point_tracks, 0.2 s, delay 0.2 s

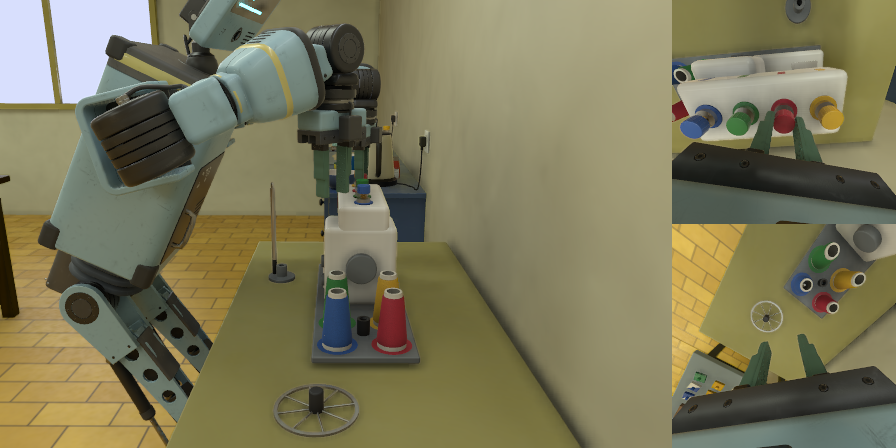R -5 -58 855, 0 96 26, 64 -20 74, 38. L 61 -118 1286, 0 96 27, 30 -25 92, 27. Base. Camera 517, 0 -96 -27
0: (332.0, 109.0, 0.823)
1: (319.7, 189.1, 0.833)
2: (343.6, 183.6, 0.876)
10: (361.2, 122.6, 1.254)
11: (362.9, 172.0, 1.307)
12: (357.8, 175.3, 1.265)
base: (0.000, 0.000, 0.000)

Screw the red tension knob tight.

0: (332.1, 109.1, 0.823)
1: (319.7, 189.3, 0.833)
2: (343.6, 183.8, 0.876)
10: (361.2, 122.1, 1.253)
11: (370.7, 172.2, 1.299)
12: (349.9, 174.2, 1.273)
